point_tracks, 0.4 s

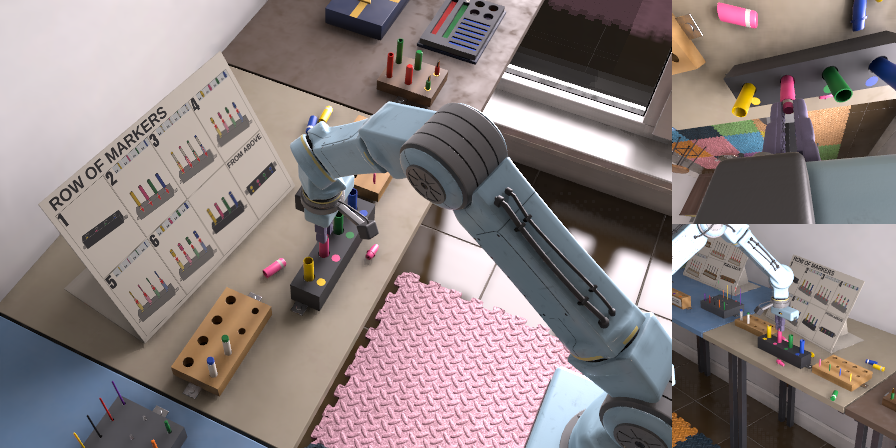R -22 17 1379, -1 62 79, 44 -70 56, 10. Base. Camera 1207, 0 -61 -79
0: (321.6, 186.2, 1.285)
1: (317.9, 239.2, 1.371)
2: (325.9, 226.6, 1.387)
base: (0.000, 0.000, 0.000)

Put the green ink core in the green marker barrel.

0: (321.6, 186.1, 1.285)
1: (315.9, 242.4, 1.366)
2: (327.9, 223.4, 1.391)
